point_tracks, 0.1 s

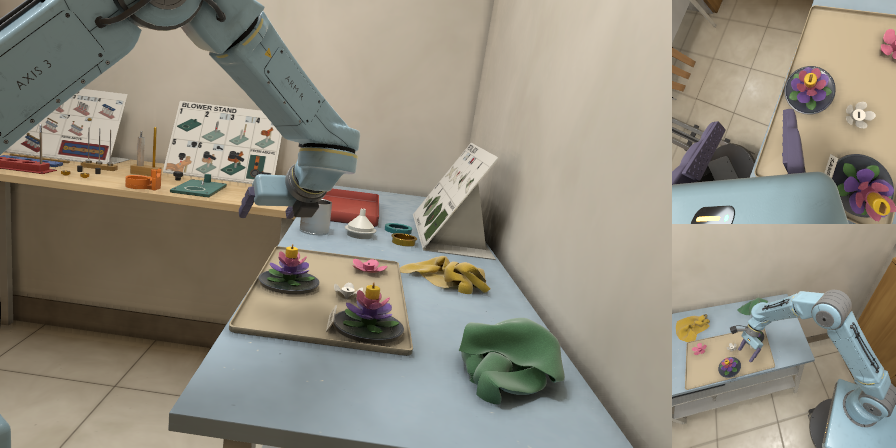R -84 -22 970, -38 45 81, 91 1 42, 72. Base. Camera 389, 12 -96 -24
0: (310.8, 174.5, 0.874)
1: (261.1, 210.0, 0.951)
2: (311.2, 211.1, 0.990)
base: (0.000, 0.000, 0.000)

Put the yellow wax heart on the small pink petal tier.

done
